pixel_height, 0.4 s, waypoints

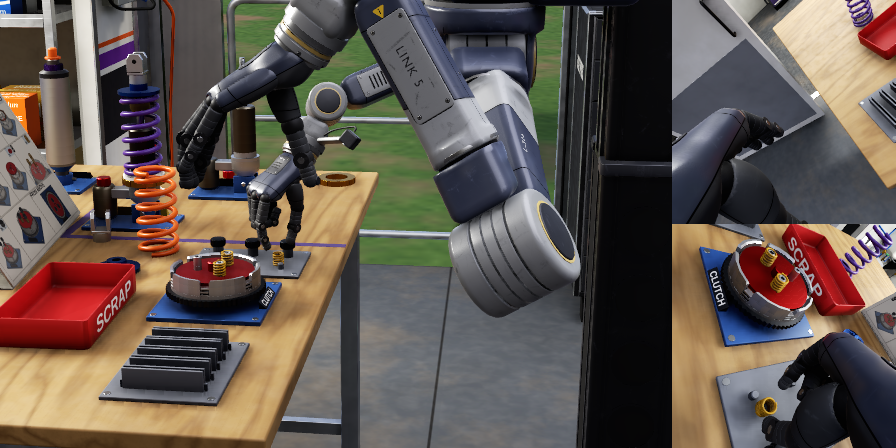R -99 552 1750, 1 100 0, -80 0 -60, 18, tips 15 24 125, 15 70 126, 6 44 74, -10 40 66, -22 39 60. L -87 275 1089, 0 100 0, 99 0 -15, 96, tips 15 12 123, 21 -106 124, 4 -106 125, -13 -107 122, -28 -104 102. Base. Camera 603, 0 29 96, 100 1 0

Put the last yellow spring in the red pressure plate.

R277252027500500500500t500500500i500500500m500500500r500500500l500500499 L251173328500500500500 B500500500
